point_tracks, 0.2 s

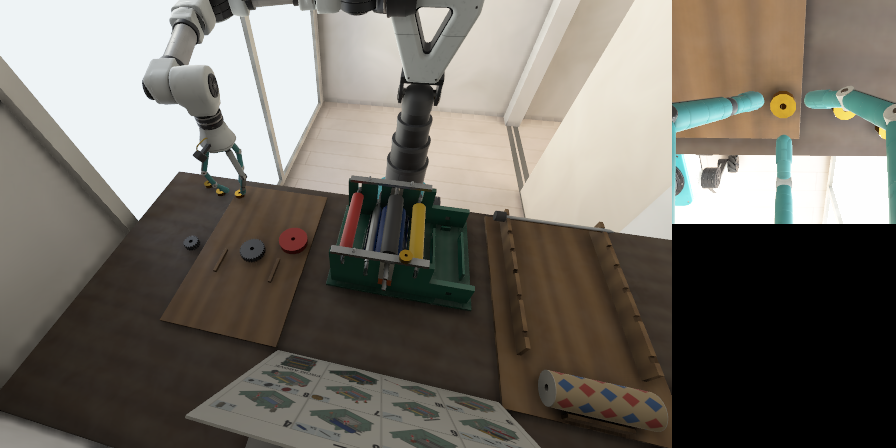R -281 -106 870, 4 63 77, -74 -50 45, 42, tips 0 -27 199, 24 14 199, -23 14 199. Base. Camera 644, -4 -63 -77
0: (221.9, 151.2, 0.777)
1: (242.1, 190.7, 0.856)
2: (229.2, 180.9, 0.884)
3: (0.000, -0.027, 0.199)
4: (0.024, 0.014, 0.199)
5: (-0.023, 0.014, 0.199)
base: (0.000, 0.000, 0.000)

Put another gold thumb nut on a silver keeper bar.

0: (222.3, 152.6, 0.780)
1: (242.3, 191.9, 0.859)
2: (229.4, 182.1, 0.886)
